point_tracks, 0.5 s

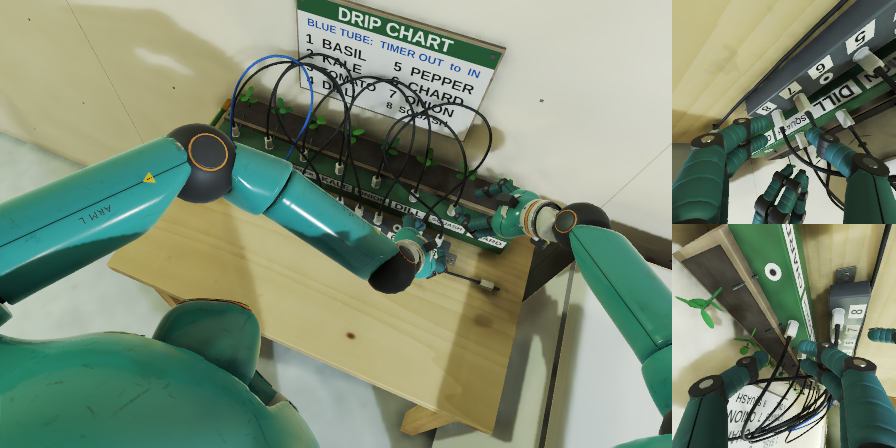R 259 -37 843, -37 -18 91, -62 78 -10, 33, tips 0 -26 146, 12 24 146, -12 25 146. L 177 36 855, 42 -12 90, -43 -90 8, 41, tips 0 34 145, 12 -24 146, -12 -25 147. Base. Camera 1567, 3 -48 -88
0: (519.7, 213.8, 0.733)
1: (480.7, 192.7, 0.845)
2: (464.0, 214.6, 0.840)
3: (0.000, -0.026, 0.146)
4: (0.012, 0.024, 0.146)
5: (-0.012, 0.025, 0.146)
10: (410.7, 253.2, 0.747)
11: (420.2, 227.2, 0.857)
12: (434.7, 256.1, 0.852)
13: (0.000, 0.034, 0.145)
14: (0.012, -0.024, 0.146)
15: (-0.012, -0.025, 0.147)
base: (0.000, 0.000, 0.000)

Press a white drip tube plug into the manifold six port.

0: (525.4, 199.1, 0.661)
1: (490.0, 198.9, 0.783)
2: (478.8, 226.0, 0.772)
10: (362.8, 228.1, 0.706)
11: (375.0, 219.7, 0.825)
12: (376.9, 249.1, 0.818)
13: (0.000, 0.026, 0.146)
15: (-0.012, -0.026, 0.147)
